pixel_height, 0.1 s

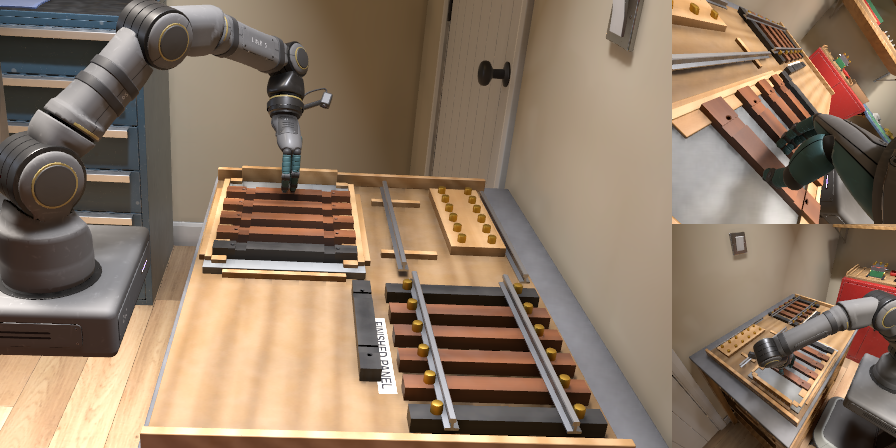R -52 510 1294, -2 100 1, 8 1 -100, 32, tips 13 17 105, 18 61 105, 4 62 106. Base. Camera 578, 2 41 91, 100 -6 0

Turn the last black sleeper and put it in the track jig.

R294173096500486500501t500500500i500500500m499501500 B500500500
